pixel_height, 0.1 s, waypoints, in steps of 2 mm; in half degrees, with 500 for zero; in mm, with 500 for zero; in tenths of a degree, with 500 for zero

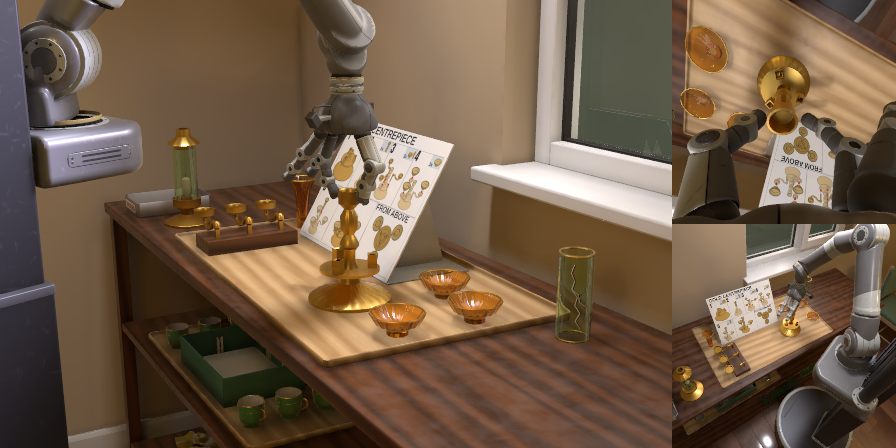R 16 377 1673, 0 100 0, -72 0 69, 47, tips 0 -36 176, 30 125 157, 0 34 178, -30 125 157. Base. Camera 1374, 0 26 97, 100 1 0

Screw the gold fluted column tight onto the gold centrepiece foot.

R347188498500433500501t500500500i500500500m500500500r500500499 B500500500
